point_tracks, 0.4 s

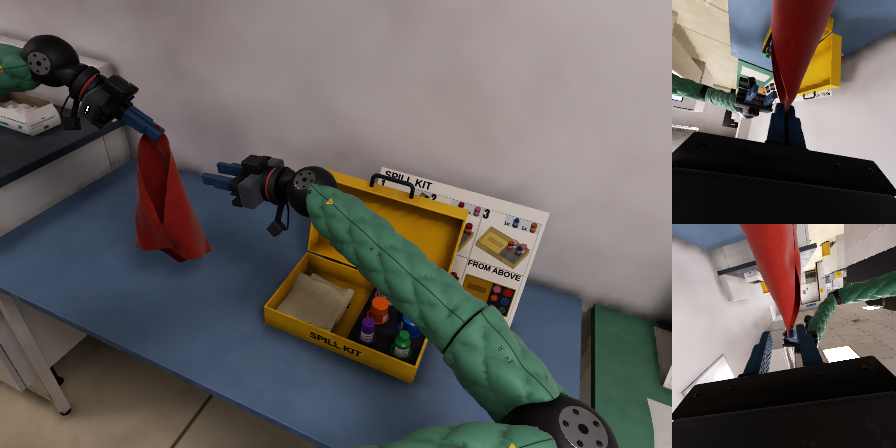R -226 -95 867, -90 -20 40, -44 53 -72, 34. L -345 -175 878, 78 55 29, 13 -59 79, 2. Base. Camera 1634, 6 -79 -61
0: (268.8, 182.8, 0.819)
1: (224.3, 166.2, 0.886)
2: (206.3, 179.3, 0.847)
10: (96.5, 91.6, 0.844)
11: (157.4, 129.0, 0.887)
12: (152.3, 134.0, 0.870)
base: (0.000, 0.000, 0.000)

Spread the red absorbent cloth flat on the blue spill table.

0: (269.1, 182.9, 0.819)
1: (224.6, 166.3, 0.887)
2: (206.6, 179.3, 0.848)
10: (88.7, 101.0, 0.810)
11: (155.0, 129.3, 0.885)
12: (155.0, 134.0, 0.870)
